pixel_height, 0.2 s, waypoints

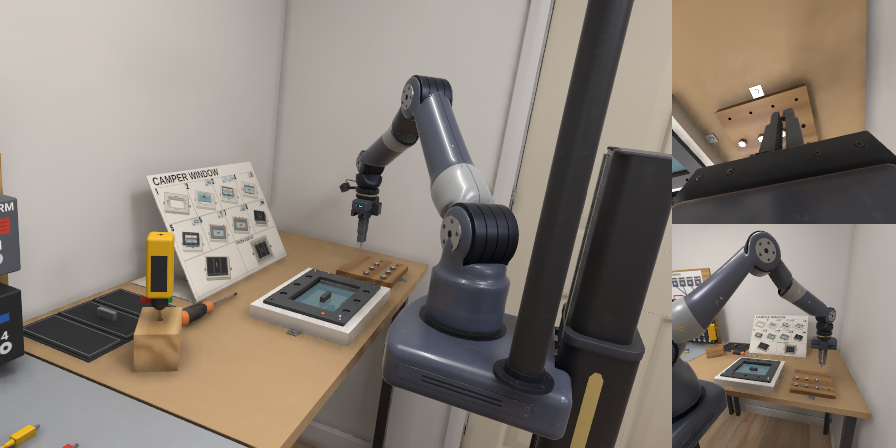R 122 396 1397, 1 100 0, 39 -1 92, 8. Base. Camera 481, 3 25 97, 99 -11 0

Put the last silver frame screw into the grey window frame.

R354238090500500500492 B500500500
